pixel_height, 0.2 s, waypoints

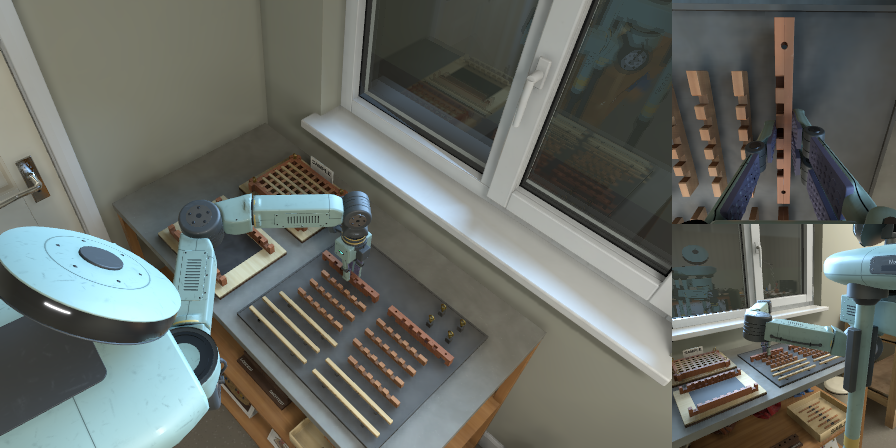R 84 1210 904, 0 100 0, 72 0 70, 15. Base. Camera 1250, 3 75 66, 100 -4 0

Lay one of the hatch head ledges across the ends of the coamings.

R347262079500500500485 B499500500
